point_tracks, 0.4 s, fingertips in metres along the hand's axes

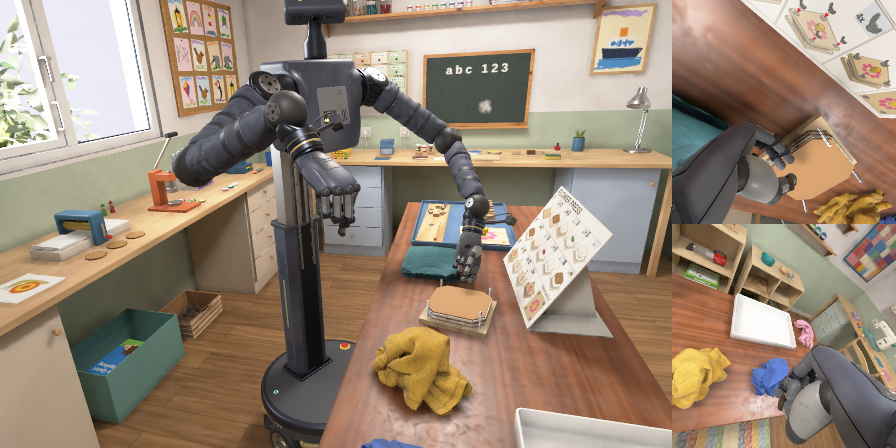R 8 9 730, 4 94 33, 70 21 -68, 0, tips 21 44 80, 17 48 125, 6 43 74, -10 40 66, -22 39 60. L 371 144 1189, -45 56 -69, -17 -82 -55, 11, tips 15 -34 124, 24 -60 125, 6 -60 125, -10 -41 61, -22 -40 55. Base. Camera 629, -5 -94 -34
0: (336.6, 159.6, 0.690)
1: (335.4, 227.0, 0.737)
2: (343.6, 229.5, 0.723)
3 thumb: (0.021, 0.044, 0.080)
4 index: (0.017, 0.048, 0.125)
5 middle: (0.006, 0.043, 0.074)
6 ring: (-0.010, 0.040, 0.066)
7 little: (-0.022, 0.039, 0.060)
10: (475.5, 248.4, 1.273)
11: (466.2, 269.9, 1.181)
12: (466.2, 278.1, 1.198)
13 thumb: (0.015, -0.034, 0.124)
14 index: (0.024, -0.060, 0.125)
15 middle: (0.006, -0.060, 0.125)
16 ring: (-0.010, -0.041, 0.061)
17 little: (-0.022, -0.040, 0.055)
base: (0.000, 0.000, 0.000)

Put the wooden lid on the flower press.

0: (336.8, 159.3, 0.690)
1: (335.5, 226.7, 0.737)
2: (343.7, 229.2, 0.724)
5 middle: (0.006, 0.044, 0.074)
6 ring: (-0.010, 0.040, 0.067)
10: (475.5, 248.4, 1.274)
11: (466.2, 269.8, 1.182)
12: (466.2, 278.2, 1.200)
16 ring: (-0.010, -0.040, 0.065)
17 little: (-0.021, -0.039, 0.059)
